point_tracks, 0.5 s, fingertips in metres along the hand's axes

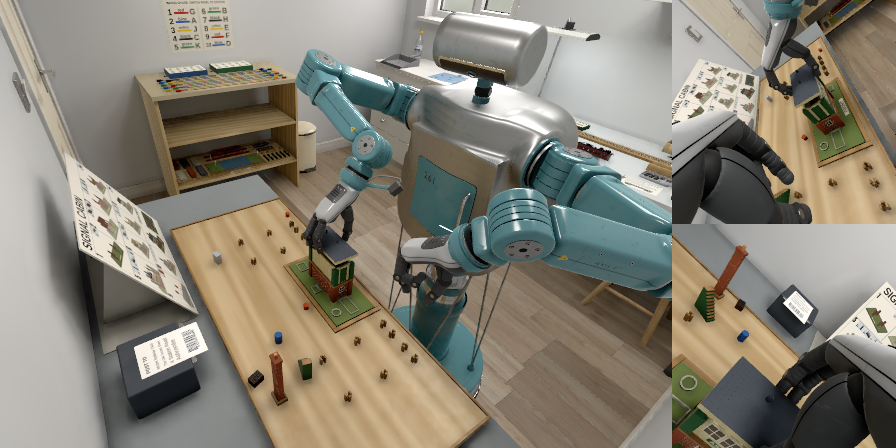R -11 41 832, -5 80 59, -83 30 -47, 54, tips 15 9 124, 21 79 125, 4 79 126. L 135 112 614, -4 81 59, 80 38 -46, 12, tips 15 -27 125, 15 -66 126, 7 -43 74. Base. Camera 680, 4 -81 -59
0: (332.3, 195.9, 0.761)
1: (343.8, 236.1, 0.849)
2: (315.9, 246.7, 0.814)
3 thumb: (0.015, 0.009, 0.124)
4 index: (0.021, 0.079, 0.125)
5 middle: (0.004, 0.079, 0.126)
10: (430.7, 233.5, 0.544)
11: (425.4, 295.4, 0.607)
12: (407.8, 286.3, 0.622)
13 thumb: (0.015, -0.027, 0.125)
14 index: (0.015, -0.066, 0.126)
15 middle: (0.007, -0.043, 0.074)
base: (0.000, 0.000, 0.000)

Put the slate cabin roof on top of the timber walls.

0: (332.5, 200.2, 0.765)
1: (341.3, 240.8, 0.850)
2: (319.1, 249.4, 0.822)
3 thumb: (0.016, 0.027, 0.123)
4 index: (0.021, 0.068, 0.124)
5 middle: (0.004, 0.073, 0.124)
10: (430.7, 233.0, 0.544)
11: (425.2, 294.9, 0.607)
12: (407.7, 285.9, 0.622)
15 middle: (0.006, -0.044, 0.074)
